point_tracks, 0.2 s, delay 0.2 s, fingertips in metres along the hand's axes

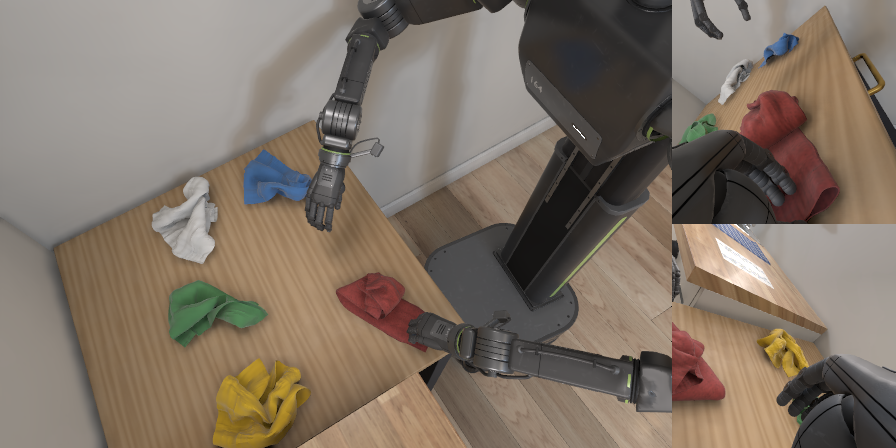R -8 -17 967, 2 62 78, -36 73 -57, 49, tips 12 8 105, 18 70 106, 3 70 105, -11 71 102, -23 73 92. L 195 228 963, -1 42 91, 83 51 -23, 21, tips 12 -23 104, 18 -57 105, 3 -56 105, -10 -57 102, -23 -58 92. Base. Camera 1802, -9 -48 -87
0: (329.4, 174.9, 0.873)
1: (337.2, 203.3, 0.987)
2: (325.1, 227.2, 0.947)
3 thumb: (0.012, 0.008, 0.105)
4 index: (0.018, 0.070, 0.106)
5 middle: (0.003, 0.070, 0.105)
6 ring: (-0.011, 0.071, 0.102)
7 little: (-0.023, 0.073, 0.092)
10: (440.6, 318.5, 0.854)
11: (436.7, 337.3, 0.958)
12: (419.5, 326.4, 0.967)
13 thumb: (0.012, -0.023, 0.104)
14 index: (0.018, -0.057, 0.105)
15 middle: (0.003, -0.056, 0.105)
16 ring: (-0.010, -0.057, 0.102)
17 little: (-0.023, -0.058, 0.092)
base: (0.000, 0.000, 0.000)

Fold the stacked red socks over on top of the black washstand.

0: (329.5, 174.9, 0.873)
1: (337.3, 203.3, 0.987)
2: (325.1, 227.3, 0.947)
3 thumb: (0.012, 0.009, 0.105)
4 index: (0.018, 0.071, 0.106)
10: (439.8, 319.2, 0.858)
11: (436.1, 338.0, 0.962)
12: (418.8, 327.0, 0.972)
14 index: (0.018, -0.056, 0.105)
16 ring: (-0.010, -0.056, 0.102)
